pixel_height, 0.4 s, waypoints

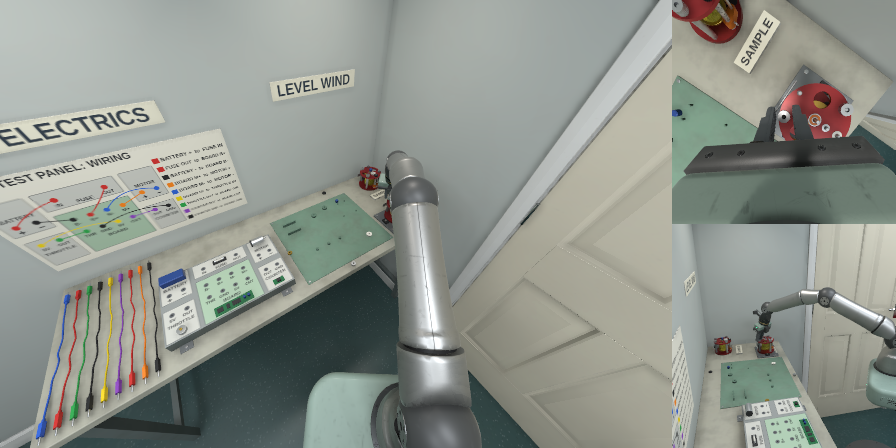R 239 616 781, 11 94 33, 95 0 -30, 23. Head 2 45. Camera 719, 0 71 70, 100 0 0

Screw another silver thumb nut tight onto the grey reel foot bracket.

R389195104500401501500 E498499
